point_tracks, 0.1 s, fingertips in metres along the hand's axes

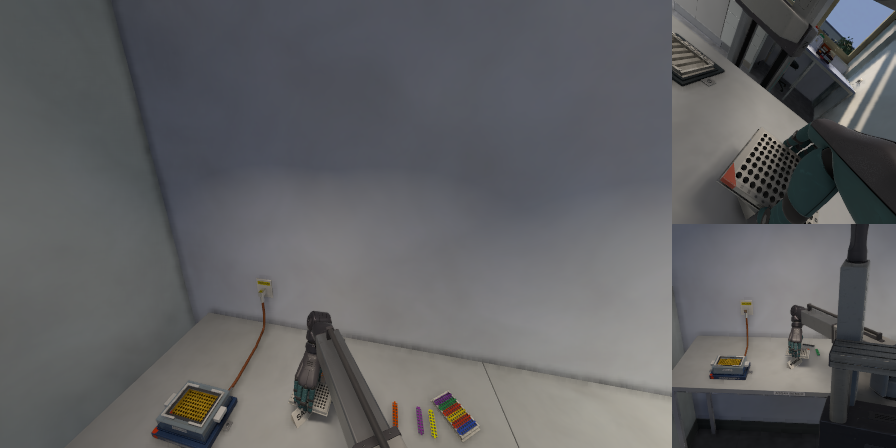R -75 573 758, 0 94 34, -28 33 -90, 82, tips 14 -1 122, 21 97 121, 4 96 123, -12 96 120, -28 93 103. Base. Camera 877, 0 -94 -34
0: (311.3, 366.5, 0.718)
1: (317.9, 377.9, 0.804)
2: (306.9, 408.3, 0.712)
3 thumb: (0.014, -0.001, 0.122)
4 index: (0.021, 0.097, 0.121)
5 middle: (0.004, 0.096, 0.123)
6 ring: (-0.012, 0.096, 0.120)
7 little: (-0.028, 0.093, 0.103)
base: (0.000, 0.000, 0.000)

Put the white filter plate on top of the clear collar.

0: (311.7, 366.2, 0.718)
1: (317.5, 379.6, 0.798)
2: (308.1, 405.6, 0.719)
3 thumb: (0.015, 0.020, 0.122)
4 index: (0.020, 0.093, 0.122)
5 middle: (0.005, 0.085, 0.123)
6 ring: (-0.012, 0.091, 0.120)
base: (0.001, 0.030, 0.000)
